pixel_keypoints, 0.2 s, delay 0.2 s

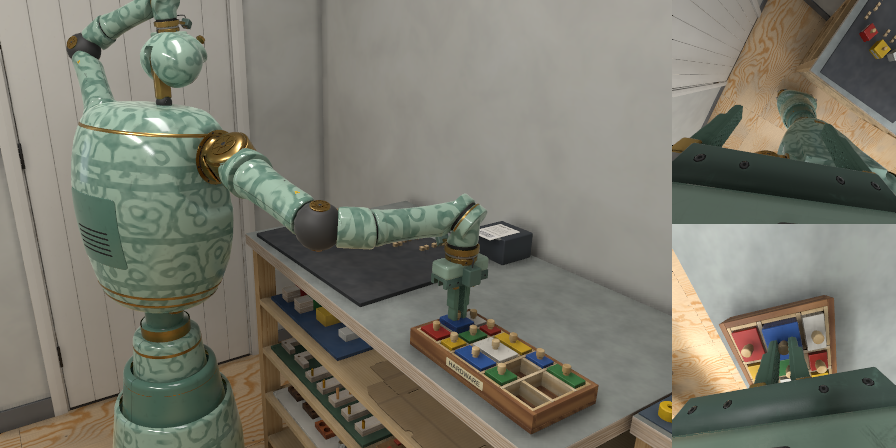R 251 183 1257, 0 95 33, 86 -17 48, 14. L -457 -424 1735, 7 91 41, 78 21 -59, 110. Base. Camera 680, -1 -94 -34

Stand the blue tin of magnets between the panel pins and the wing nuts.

R622556503615637505623633500 L333213500 B500500500
